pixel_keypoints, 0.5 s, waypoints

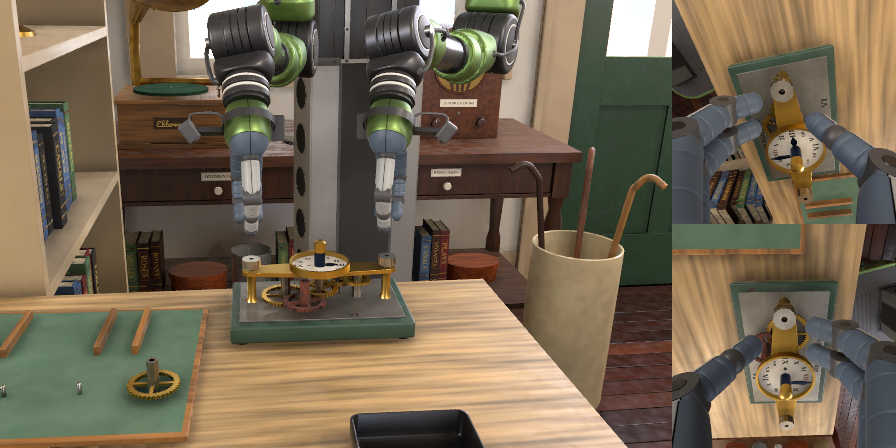R -113 -9 929, -2 95 32, -19 -32 93, 34, tips 0 -26 145, 12 25 146, -12 25 146. L 67 -13 949, -2 95 32, -18 31 -93, 34, tips 0 26 145, 12 -25 147, -12 -25 147. Base. Camera 441, 2 -95 -32

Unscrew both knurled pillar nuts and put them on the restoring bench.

R412392513413534514414515510t500501500i500500500m500500500 L554392513546530515553513509t500498500i500501500m500501500 B499500500
